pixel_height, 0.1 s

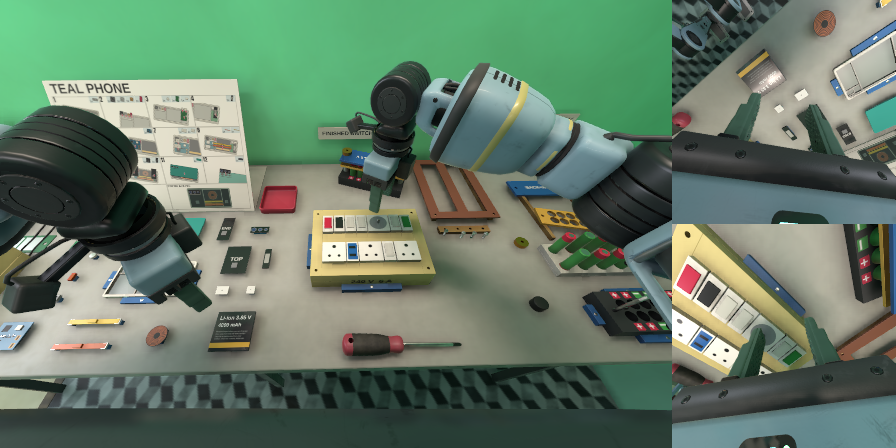R 95 354 368, 0 100 0, 53 0 85, 49. L -209 322 152, -1 100 0, -68 0 73, 55. Base. Head 0 50. Camera 448, 0 77 64, 100 0 0

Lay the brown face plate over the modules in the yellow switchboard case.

R400192090500536500500 L190285125 B500500500 E500500
